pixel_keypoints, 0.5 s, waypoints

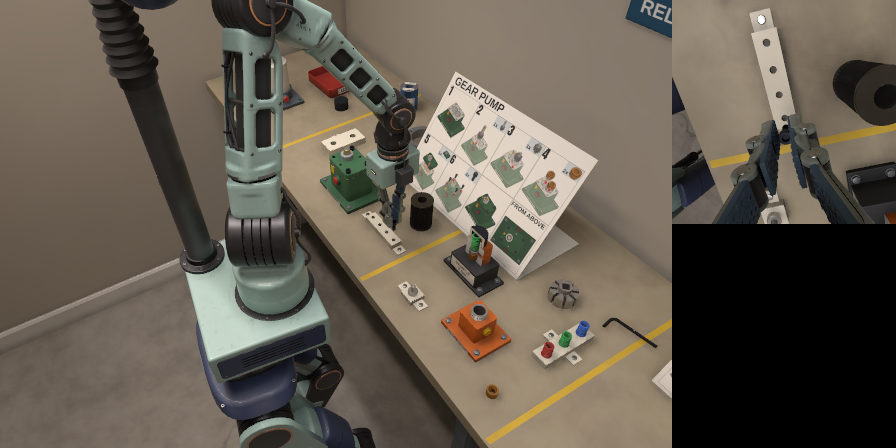R 127 -18 1220, 7 70 71, 85 -41 33, 12. Base. Camera 1805, -6 -70 -71

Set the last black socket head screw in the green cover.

R545368468544438470548430471 B500500500
